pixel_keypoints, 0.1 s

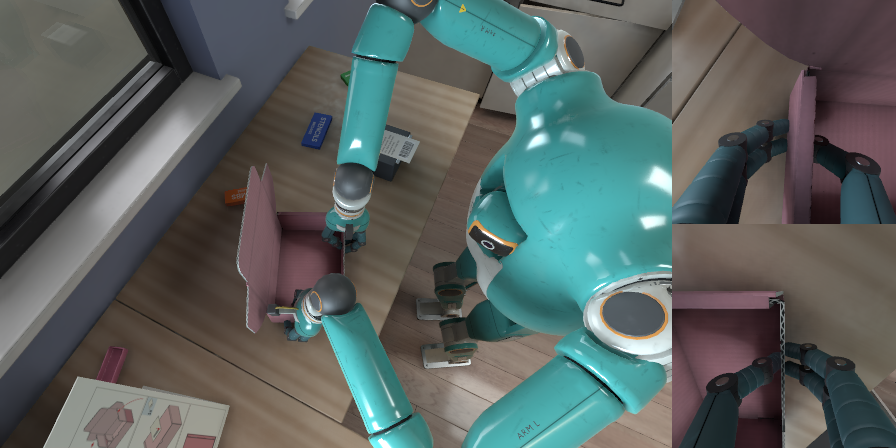R 18 48 858, -6 54 84, 100 0 7, 0, tips 0 -8 143, 12 6 145, -12 5 145. L -92 213 796, -38 41 83, -1 -90 44, 3, tips 0 20 142, 12 0 144, -12 -1 143. Base. Camera 824, -4 -47 -88

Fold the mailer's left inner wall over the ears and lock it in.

R511489509502531508511531508t500527483i500478487m500479489 L476624504458636503457648506t500481492i500525486m500521488 B500500500
